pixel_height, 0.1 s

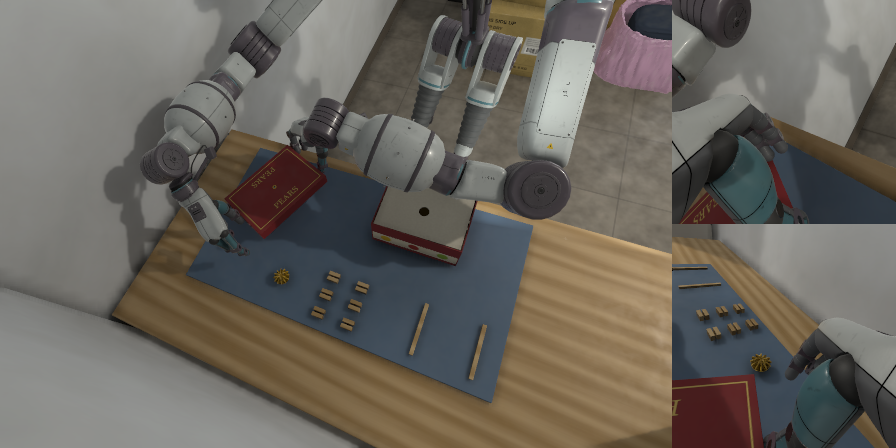R -357 856 399, 30 95 6, 26 -2 -97, 49, tips 20 11 153, 22 105 154, 8 54 93. L -181 856 630, -13 99 -11, 59 -2 -81, 75, tips 22 -10 153, 30 -106 155, 6 -106 154. Base. Camera 965, -12 89 43, 99 13 0

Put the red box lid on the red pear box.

R249229132500517498503t507496500i500500500m500500500 L329157133500517499501t496501500i500501500m500500501 B500500500
